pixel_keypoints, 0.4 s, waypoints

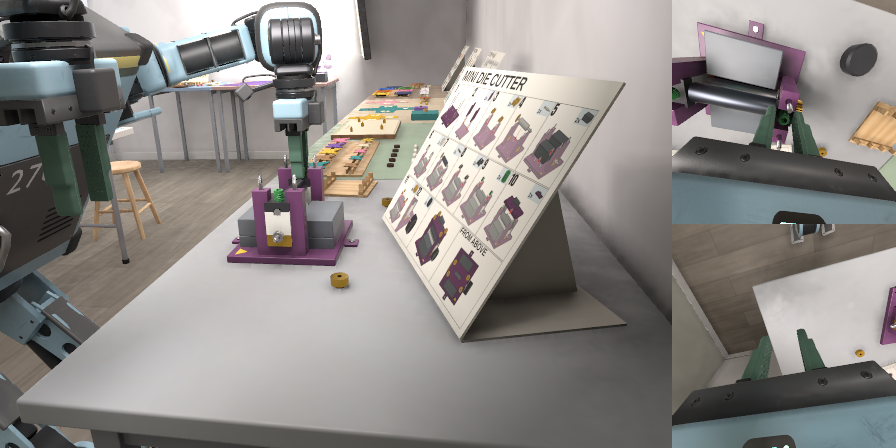R -237 -27 487, 5 95 32, 18 -33 93, 37. L -62 -95 892, 4 94 33, 17 -33 93, 24. Base. Camera 311, -4 -94 -33

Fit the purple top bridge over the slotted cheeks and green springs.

R221259499230470501268445501 L459304498466405497460414497 B501500500
